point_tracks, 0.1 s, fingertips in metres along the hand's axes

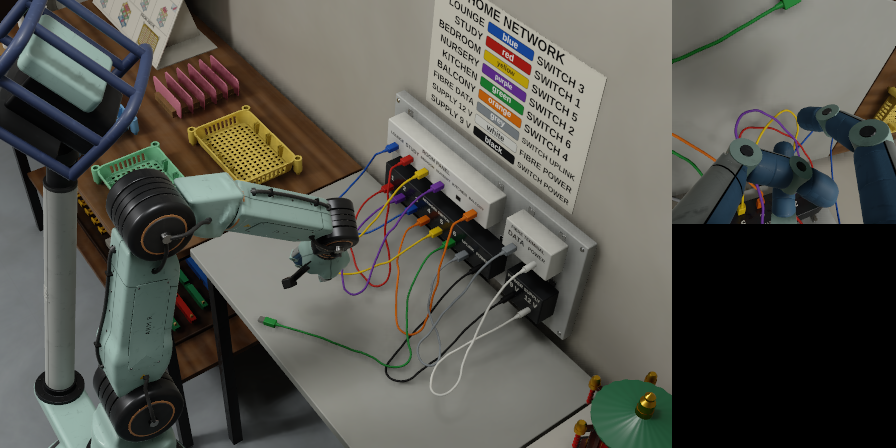R -34 88 1761, -13 34 93, -24 -92 31, 31, tips 0 29 102, 18 10 147, -18 10 147. Base. Camera 1465, 1 -72 -70
0: (324.5, 249.0, 1.650)
1: (320.1, 281.4, 1.753)
2: (313.9, 256.6, 1.769)
3 thumb: (0.000, 0.029, 0.102)
4 index: (0.018, 0.010, 0.147)
5 middle: (-0.018, 0.010, 0.147)
base: (0.000, 0.000, 0.000)

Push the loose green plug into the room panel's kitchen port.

0: (320.6, 254.6, 1.663)
1: (312.4, 286.9, 1.765)
2: (301.0, 263.6, 1.777)
